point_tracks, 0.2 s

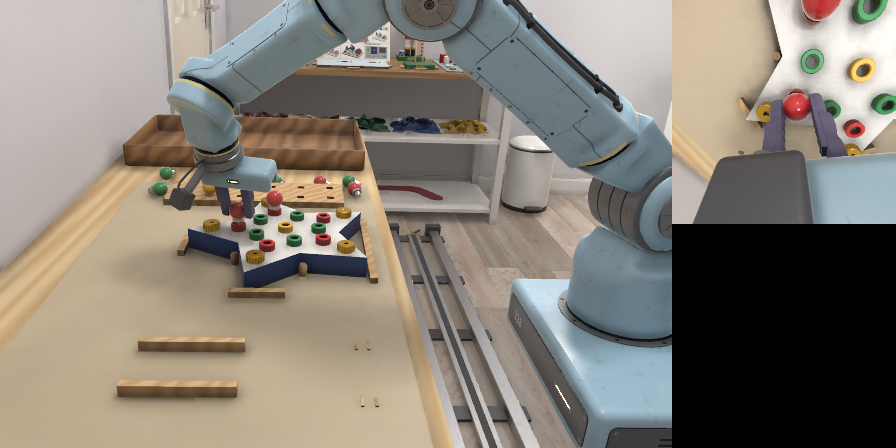R -161 -26 931, 4 74 67, 97 13 -21, 25. Base. Camera 1181, 3 -92 -38
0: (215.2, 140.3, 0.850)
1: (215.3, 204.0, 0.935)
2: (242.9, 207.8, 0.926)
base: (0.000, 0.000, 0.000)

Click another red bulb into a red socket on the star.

0: (215.3, 146.6, 0.854)
1: (223.0, 210.6, 0.936)
2: (235.2, 212.3, 0.932)
